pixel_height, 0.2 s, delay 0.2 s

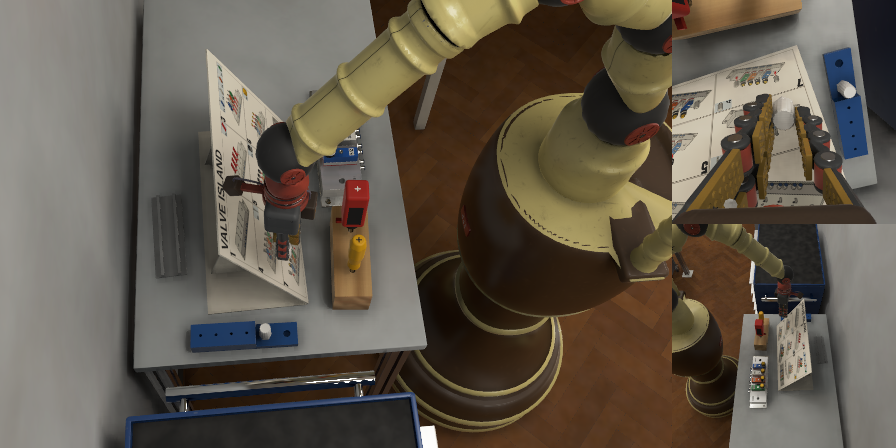R -12 1079 519, 0 100 -1, -13 -1 -99, 20. Base. Camera 1280, 6 89 46, 100 -7 0

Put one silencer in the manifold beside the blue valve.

R297195193502513500494 B500500500
